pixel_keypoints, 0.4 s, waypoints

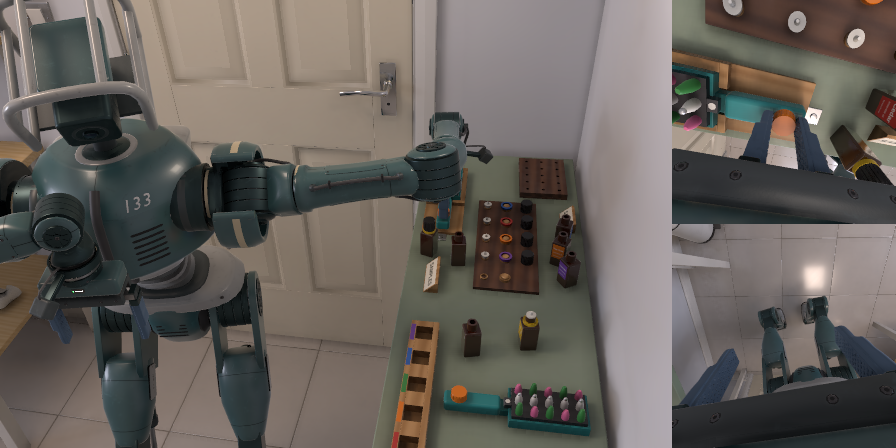R -347 161 994, 8 79 61, -100 6 4, 110. L 243 -35 1486, 8 79 61, -21 61 -76, 26. Base. Camera 952, -7 -79 -61

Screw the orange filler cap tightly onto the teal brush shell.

R245570500 L608409502600482507612471496 B500500500
